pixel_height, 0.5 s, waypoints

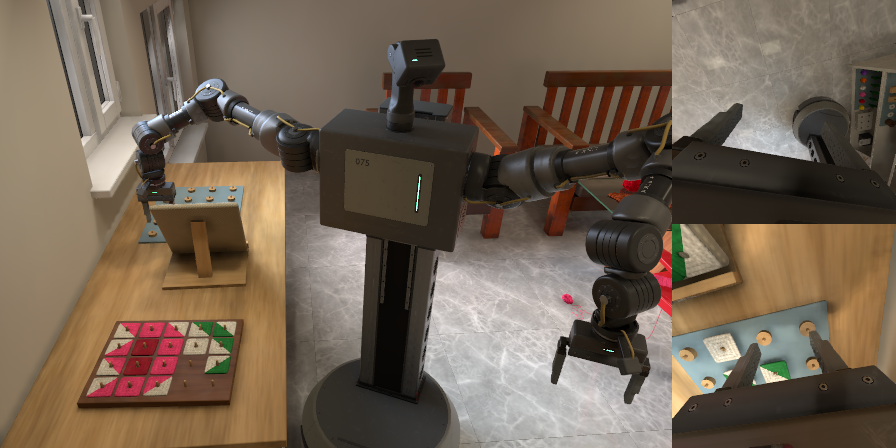R -564 868 1490, 0 100 -1, -100 0 -8, 68. L 463 717 655, 0 100 0, -93 0 36, 110. Base. Camera 947, 1 51 86, 100 -1 0

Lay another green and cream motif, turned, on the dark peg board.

R178210054501499501500 L590385229 B500500500
